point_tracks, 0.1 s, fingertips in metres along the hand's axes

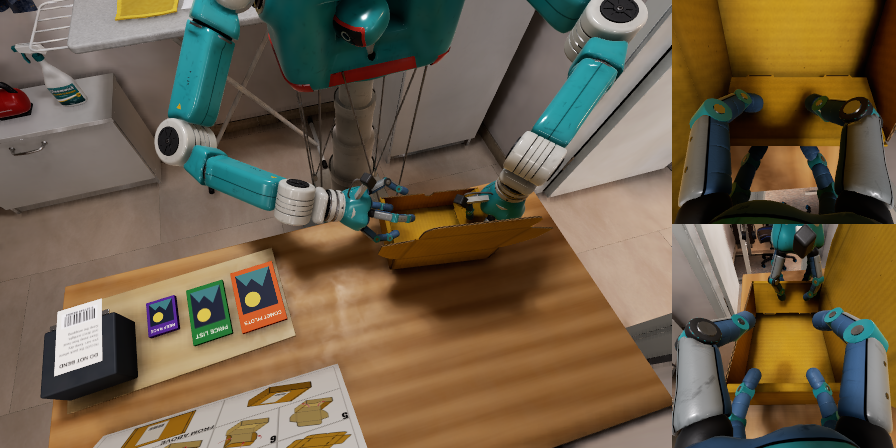R 125 -23 707, 93 8 35, -16 96 22, 72, tips 0 -43 123, 42 0 123, 0 43 123, -43 0 123. L 319 1 749, 1 49 87, -79 -53 31, 54, tips 0 34 123, 34 0 123, 0 -33 123, -33 0 123. Base. Camera 708, -1 -49 -87
0: (341.8, 205.8, 0.665)
1: (401.8, 189.1, 0.697)
2: (392.6, 233.3, 0.717)
3 thumb: (0.000, -0.043, 0.123)
4 index: (0.042, 0.000, 0.123)
5 middle: (0.000, 0.043, 0.123)
6 ring: (-0.043, 0.000, 0.123)
10: (508.3, 191.1, 0.645)
11: (468.9, 214.1, 0.761)
12: (500.8, 232.7, 0.738)
13 thumb: (0.000, 0.034, 0.123)
14 index: (0.034, 0.000, 0.123)
15 middle: (0.000, -0.033, 0.123)
16 ring: (-0.033, 0.000, 0.123)
base: (0.000, 0.000, 0.000)

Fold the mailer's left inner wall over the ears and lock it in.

0: (342.0, 207.6, 0.672)
1: (401.4, 190.7, 0.704)
2: (392.2, 235.2, 0.724)
5 middle: (0.000, 0.044, 0.123)
6 ring: (-0.053, 0.000, 0.122)
10: (508.2, 191.8, 0.646)
11: (468.3, 214.3, 0.762)
12: (501.3, 233.4, 0.739)
13 thumb: (0.000, 0.035, 0.124)
14 index: (0.041, 0.000, 0.124)
15 middle: (0.000, -0.035, 0.123)
16 ring: (-0.035, 0.000, 0.123)
